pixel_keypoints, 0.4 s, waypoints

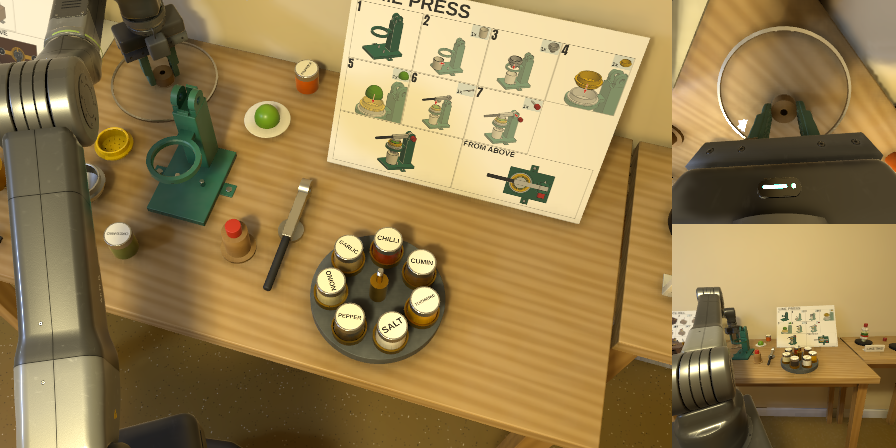R -311 -271 1236, 0 50 86, 87 -43 25, 34. Base. Camera 957, 0 -50 -87

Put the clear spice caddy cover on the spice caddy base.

R294122379301206390325191389 B500500500
